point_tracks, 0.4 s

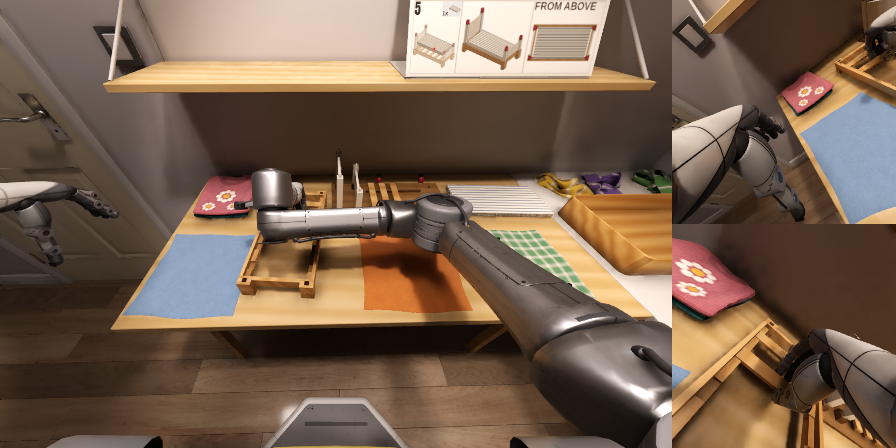R -125 -27 672, 8 61 79, 0 -79 61, 20, tips 16 33 134, 25 69 135, 6 69 136, -11 64 130. L -493 19 441, 0 71 71, 0 71 -71, 104, tips 9 10 133, 25 -112 135, 6 -113 135, -11 -113 131. Base. Head 0 45. Camera 1288, 0 -70 -71
0: (282.6, 184.0, 0.577)
1: (292.5, 219.0, 0.660)
2: (294.0, 208.8, 0.684)
3: (0.016, 0.033, 0.134)
4: (0.025, 0.069, 0.135)
5: (0.006, 0.069, 0.136)
6: (-0.011, 0.064, 0.130)
10: (24.9, 181.9, 0.356)
11: (57.0, 258.6, 0.397)
12: (107.2, 211.7, 0.485)
13: (0.009, 0.010, 0.133)
14: (0.025, -0.112, 0.135)
15: (0.006, -0.113, 0.135)
16: (-0.011, -0.113, 0.131)
base: (0.000, 0.000, 0.000)
head: (0.001, 0.786)

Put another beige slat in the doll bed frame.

0: (282.6, 184.1, 0.577)
1: (292.4, 219.9, 0.658)
2: (294.1, 208.1, 0.686)
3: (0.016, 0.030, 0.134)
4: (0.025, 0.073, 0.135)
5: (0.006, 0.072, 0.136)
6: (-0.011, 0.067, 0.130)
10: (25.0, 181.9, 0.356)
11: (57.1, 258.6, 0.397)
12: (107.2, 211.7, 0.485)
